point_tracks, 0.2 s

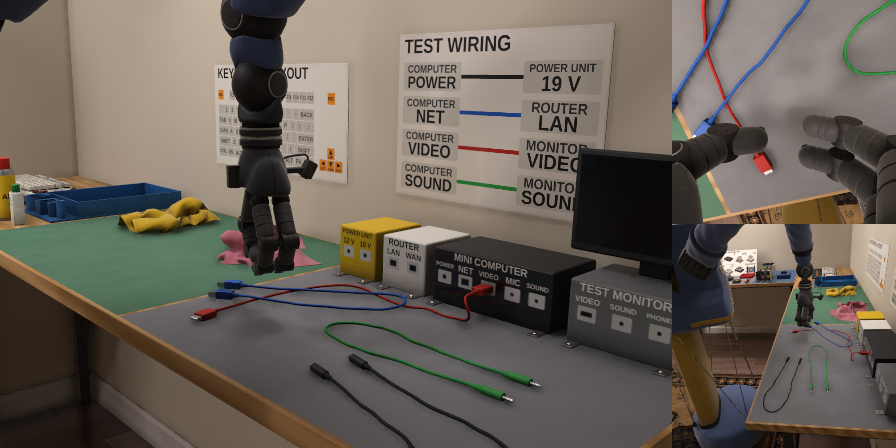R -106 64 1025, 0 98 20, 40 19 -90, 28, tips 0 -26 159, 15 24 160, -15 24 160. Base. Camera 345, 1 -98 -20
0: (260.9, 185.7, 1.000)
1: (257.7, 263.0, 1.046)
2: (267.9, 270.9, 1.003)
3: (0.000, -0.026, 0.159)
4: (0.015, 0.024, 0.160)
5: (-0.015, 0.024, 0.160)
base: (0.000, 0.000, 0.000)

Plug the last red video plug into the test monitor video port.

0: (238.7, 189.2, 1.002)
1: (231.3, 266.9, 1.044)
2: (249.2, 273.7, 1.009)
5: (-0.015, 0.025, 0.160)
